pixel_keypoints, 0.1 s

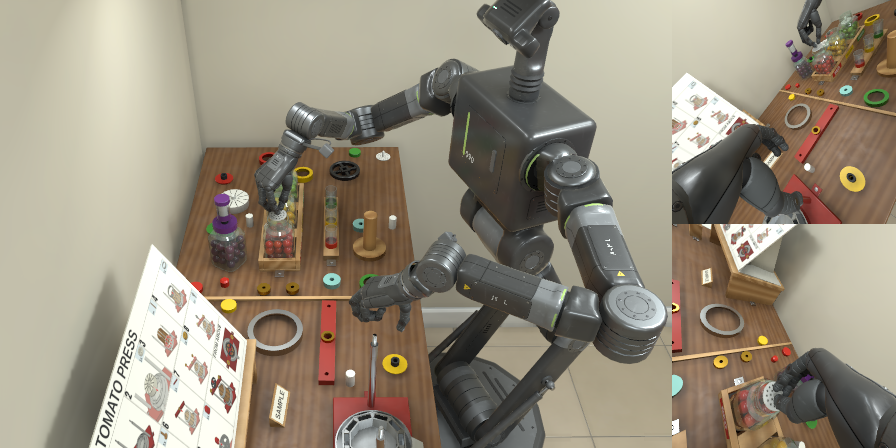R -142 -41 1679, 0 78 63, -76 41 -51, 0, tips 15 38 124, 24 54 126, 7 54 125, -10 41 62, -22 40 56. L 90 184 1336, -1 77 63, 91 27 -32, 60, tips 15 -9 124, 24 -85 125, 6 -85 125, -10 -40 66, -21 -39 59. Base. Camera 1191, 0 -78 -63

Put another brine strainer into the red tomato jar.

R439418504443476502440479505t500502499i500498499m500499500r500500501l500500500 L548573500563649501527631499t500500500i500499500m500500500r500500500l501500500 B500500500
